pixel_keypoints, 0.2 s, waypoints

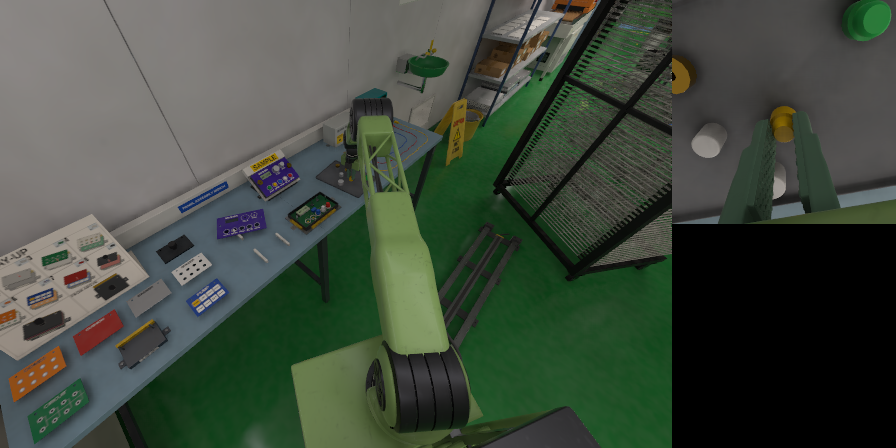R 84 -252 1439, 0 65 76, 82 43 -38, 17. Base. Camera 934, 0 -66 -75

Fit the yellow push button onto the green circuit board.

R515400490512426488516429493 B500500500
